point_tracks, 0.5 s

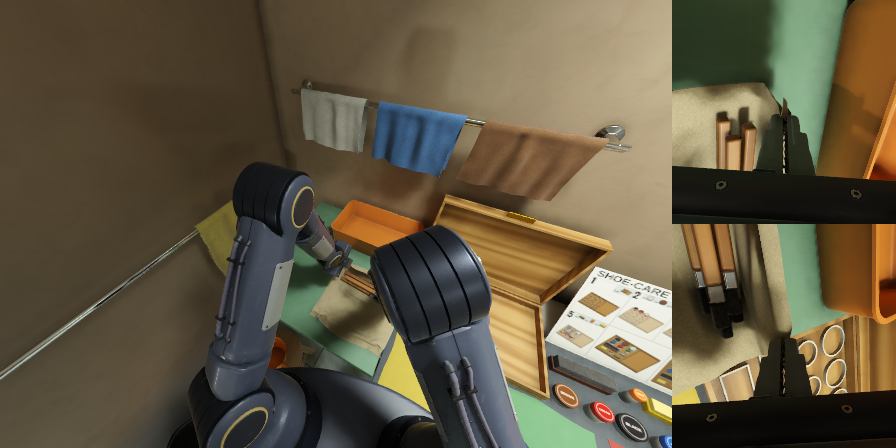R 203 205 726, 21 19 96, 46 -88 8, 2. L 31 138 815, 26 28 92, 43 -89 15, 2. Base. Head 15 45. Camera 737, 0 -70 -71
0: (400.3, 289.5, 0.611)
1: (396.3, 289.2, 0.725)
2: (399.2, 283.1, 0.727)
10: (334.9, 256.2, 0.705)
11: (344.9, 258.2, 0.817)
12: (342.4, 263.7, 0.814)
base: (0.000, 0.000, 0.000)
head: (0.260, 0.787)

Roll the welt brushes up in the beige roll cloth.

0: (391.4, 305.8, 0.598)
1: (392.6, 297.2, 0.713)
2: (395.7, 290.9, 0.711)
10: (329.0, 267.1, 0.691)
11: (342.1, 262.6, 0.803)
12: (339.6, 268.5, 0.803)
head: (0.263, 0.786)
